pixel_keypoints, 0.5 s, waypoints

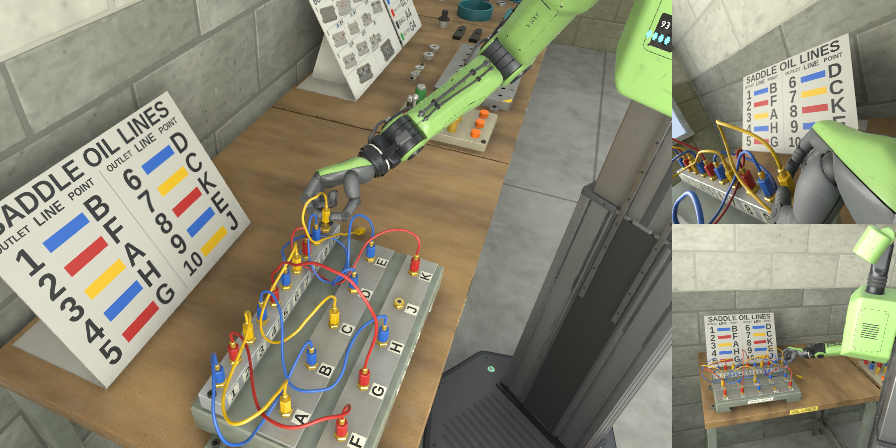R -21 -3 912, -23 95 -23, -97 -22 4, 2, tips 18 34 106, 18 58 108, 7 45 63, -10 44 56. Base. Camera 706, 3 -76 -65

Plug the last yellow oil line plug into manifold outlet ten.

R503406493491503508482500508t501513493i503487492m500500500r500500500 B500500500
